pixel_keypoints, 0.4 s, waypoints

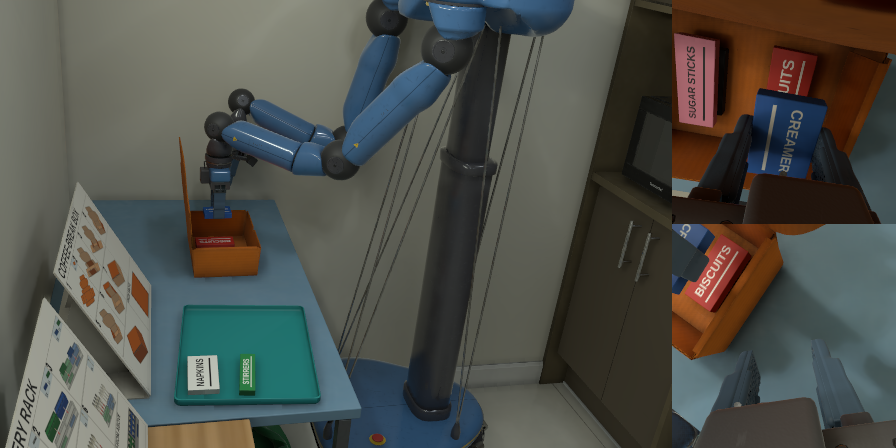R -324 -126 2008, -27 96 -2, -86 -23 46, 44. L -309 -37 1876, -9 92 39, -26 -40 88, 49. Base. Camera 1648, 9 -91 -40

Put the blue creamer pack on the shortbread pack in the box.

R395370499393435499375428499 L383421503380480501383493505 B500500500
